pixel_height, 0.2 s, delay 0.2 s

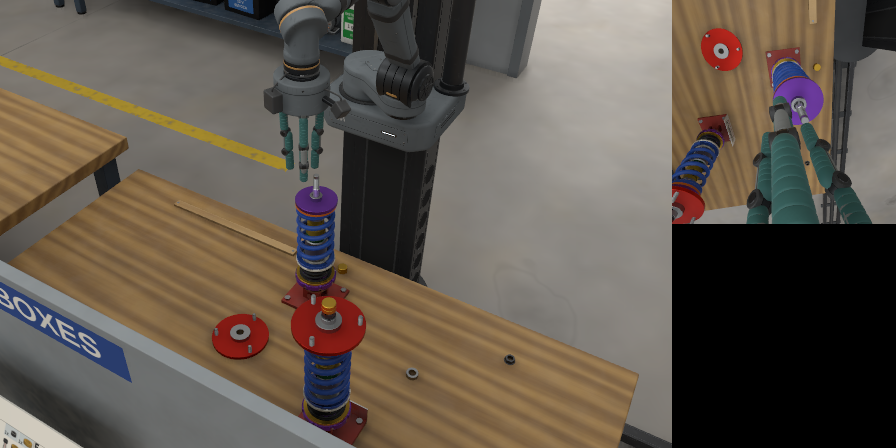R -46 771 1076, 0 100 -1, -10 1 100, 40. Base. Camera 1159, 2 65 76, 100 -2 0

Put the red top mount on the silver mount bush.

R273200333500500500517 B500500500
